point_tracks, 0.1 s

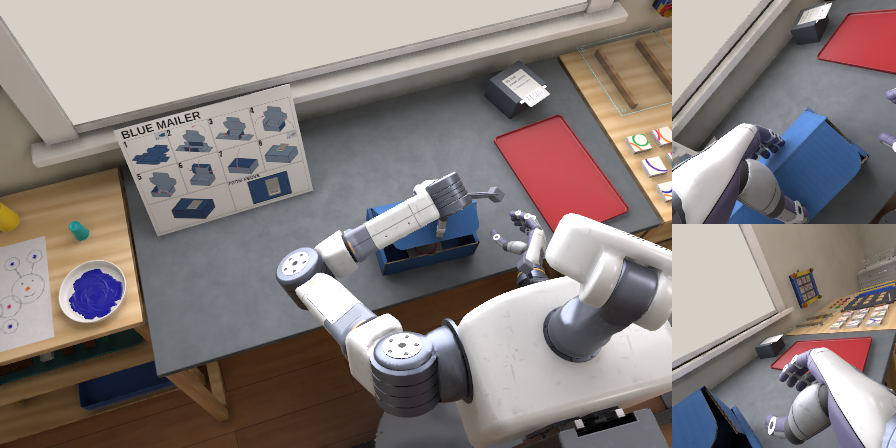R 400 3 1371, -50 -47 73, 76 -64 11, 47, tips 15 15 124, 21 78 125, 4 78 125, -13 78 121, -28 81 110. L 232 -17 1339, 2 62 78, 3 78 -62, 86, tips 15 2 125, 21 -100 126, 4 -98 125, -13 -95 122, -27 -95 107. Base. Camera 1349, 0 -46 -89
0: (543.4, 249.9, 1.284)
1: (494.2, 233.4, 1.367)
2: (514.9, 215.2, 1.375)
3: (0.015, 0.015, 0.124)
4: (0.021, 0.078, 0.125)
5: (0.004, 0.078, 0.125)
6: (-0.013, 0.078, 0.121)
7: (-0.028, 0.081, 0.110)
10: (442.4, 180.2, 1.245)
11: (439.0, 233.9, 1.306)
12: (432.5, 198.3, 1.372)
13: (0.015, 0.002, 0.125)
14: (0.021, -0.100, 0.126)
15: (0.004, -0.098, 0.125)
16: (-0.013, -0.095, 0.122)
17: (-0.027, -0.095, 0.107)
base: (0.000, 0.000, 0.000)

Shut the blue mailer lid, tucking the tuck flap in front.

0: (546.1, 240.2, 1.284)
1: (499.3, 222.0, 1.368)
2: (515.0, 208.2, 1.374)
3: (0.015, 0.025, 0.123)
4: (0.021, 0.073, 0.125)
5: (0.004, 0.075, 0.125)
6: (-0.013, 0.072, 0.121)
7: (-0.028, 0.075, 0.110)
10: (442.9, 183.9, 1.244)
11: (438.2, 234.9, 1.313)
12: (432.7, 199.7, 1.371)
13: (0.015, 0.000, 0.126)
14: (0.021, -0.094, 0.127)
15: (0.004, -0.097, 0.125)
16: (-0.013, -0.094, 0.122)
17: (-0.028, -0.095, 0.107)
